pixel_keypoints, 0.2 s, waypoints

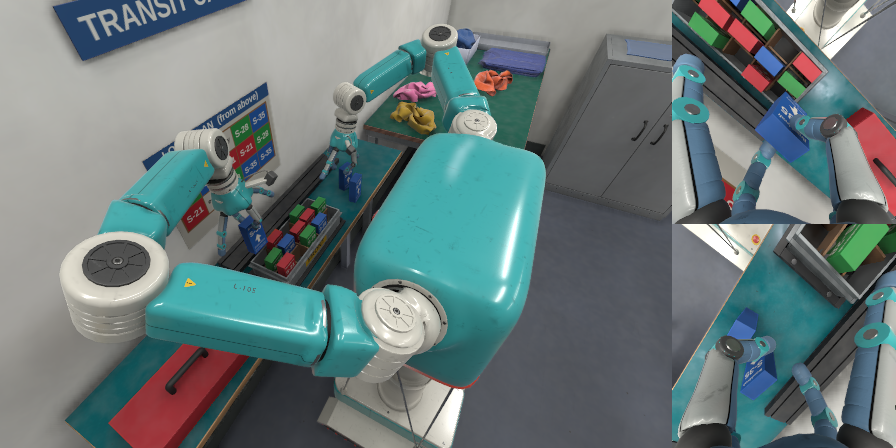R 13 -171 1018, -11 77 62, -81 -43 39, 27, tips 0 -20 123, 93 0 111, 0 21 124, -94 0 111. L -195 -3 741, 16 59 79, 85 32 -41, 19, tips 0 17 123, 87 0 116, 0 -16 123, -89 0 114. Base. Camera 744, -2 -69 -73

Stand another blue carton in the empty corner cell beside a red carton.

R512349536514408531501399535i503500498m500500500r497500497 L395451558420505556412500546t500496498i500500500m500506497r502500501 B500500500
